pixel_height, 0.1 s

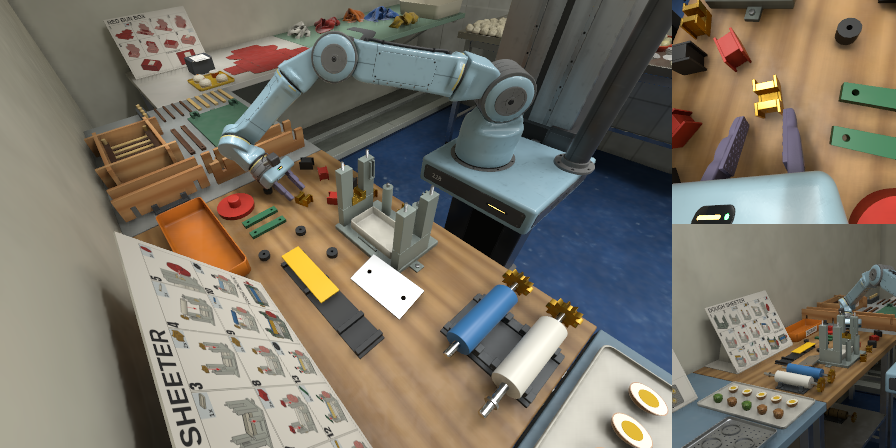R -157 515 641, 67 63 -40, -51 0 -86, 42. Base. Camera 539, -4 70 71, 100 6 0

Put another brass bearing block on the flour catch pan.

R292197018 B500500500
